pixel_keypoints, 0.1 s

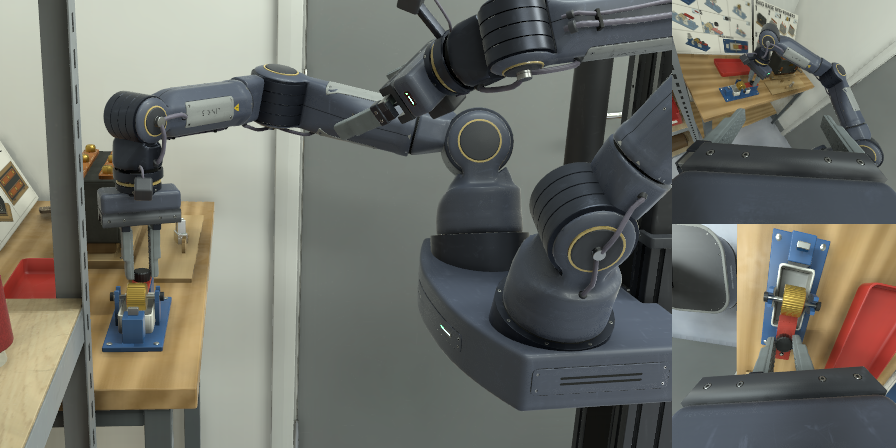R -283 65 1354, -3 95 30, -93 8 -35, 24. L 44 -145 1106, -61 21 76, 54 -59 60, 110. Base. Camera 551, 3 -95 -30

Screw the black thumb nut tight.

R303447500317566494295563507 L606267500563277500507361500 B500500500
